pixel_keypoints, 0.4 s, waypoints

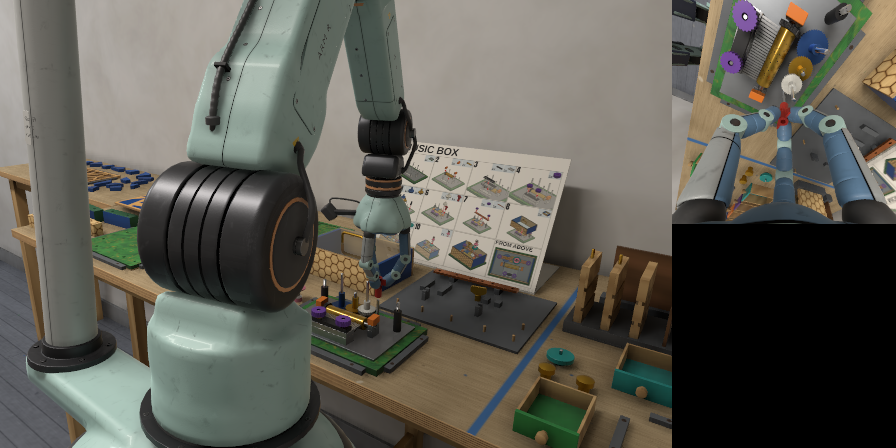R 76 93 902, -1 95 30, 60 -23 76, 8, tips 0 -13 148, 10 6 147, -9 6 147. Base. Camera 466, 1 -95 -30

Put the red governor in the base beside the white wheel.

R545485509539587507545582501t500506497i496495497m503496498 B500500500
